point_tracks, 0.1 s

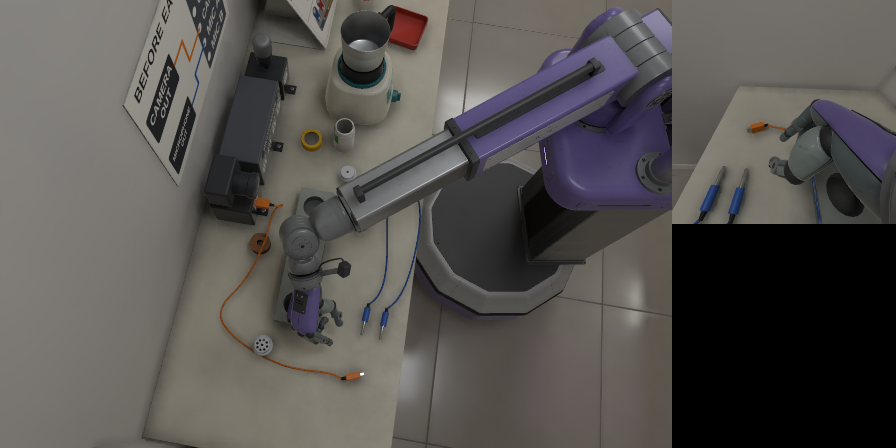R -7 218 1093, 50 48 72, -46 85 -24, 11, tips 15 26 122, 15 69 123, 6 36 87, -9 31 78, -18 32 70. Base. Camera 1169, 2 -32 -95
0: (299.0, 309.5, 1.006)
1: (335.3, 323.9, 1.097)
2: (328.2, 337.9, 1.089)
3: (0.015, 0.026, 0.122)
4: (0.015, 0.069, 0.123)
5: (0.006, 0.036, 0.087)
6: (-0.009, 0.031, 0.078)
7: (-0.018, 0.032, 0.070)
base: (0.000, 0.000, 0.000)

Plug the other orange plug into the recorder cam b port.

0: (303.0, 322.7, 1.000)
1: (337.9, 331.5, 1.096)
2: (333.1, 346.3, 1.087)
4: (0.015, 0.068, 0.123)
5: (0.006, 0.036, 0.086)
6: (-0.008, 0.031, 0.077)
